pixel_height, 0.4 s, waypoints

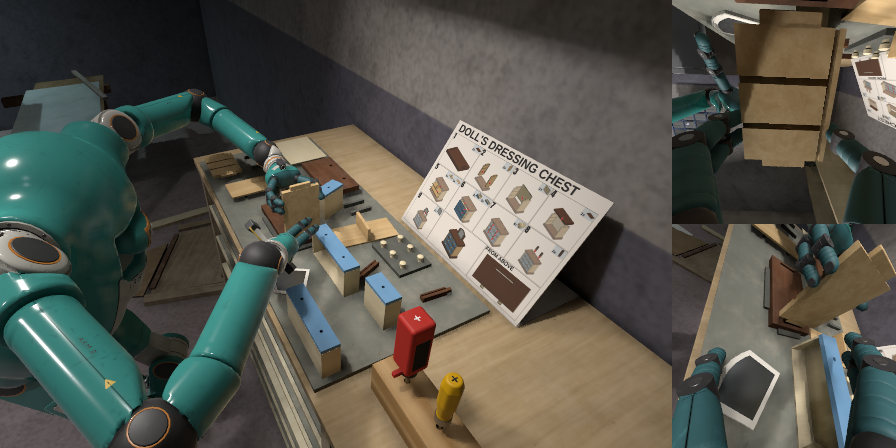R -107 598 710, 8 56 82, 71 -61 35, 126, tips 0 -75 146, 12 74 147, -12 74 147. L -86 546 821, 45 5 -89, 90 -1 45, 84, tips 0 52 145, 12 -49 147, -12 -49 147. Base. Camera 689, 0 60 80, 100 0 0

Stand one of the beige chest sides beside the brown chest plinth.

R287247090500500500500t500500500i500500500m500500500 L299201138500500500485t500479499i500518499m500518499 B500500500
